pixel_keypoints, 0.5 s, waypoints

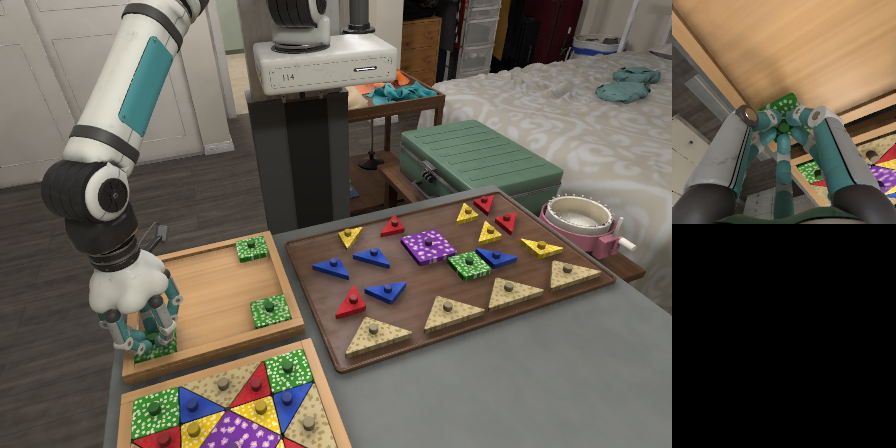R -282 167 628, 4 82 58, 44 50 -74, 21, tips 0 -19 147, 17 -6 146, 10 15 147, -11 15 147, -17 -5 146. Base. Camera 537, -4 -82 -58

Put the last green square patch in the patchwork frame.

R308536479330614484334644478t500498499i503499500m502502500r499502499l497499500
